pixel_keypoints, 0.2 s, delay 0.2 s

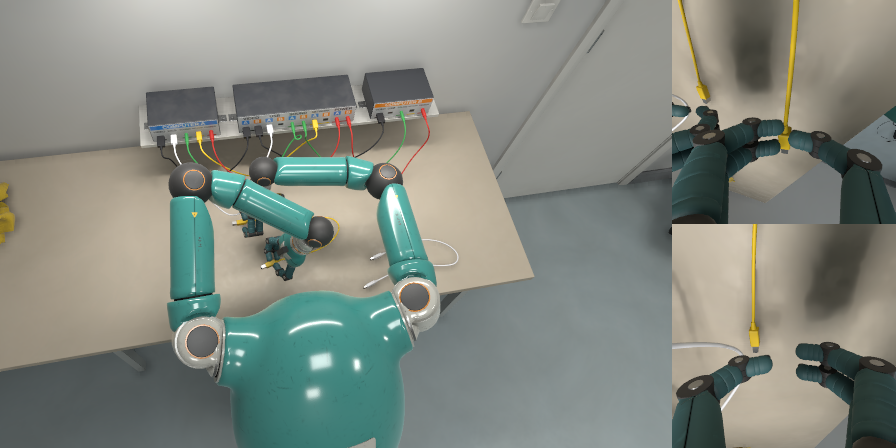R -251 3 1417, -32 56 77, 36 82 -44, 22, tips 0 -20 129, 12 19 131, -12 19 130. L -167 102 1349, -54 36 76, 36 92 -18, 5, tips 0 13 131, 12 -8 132, -12 -11 132. Base. Camera 1347, 10 -45 -89

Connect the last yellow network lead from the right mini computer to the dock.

R418467523409495522411510524t500500500i500500500m500500500 L458534500437560501435551499t500479484i500517489m500519488 B500500500
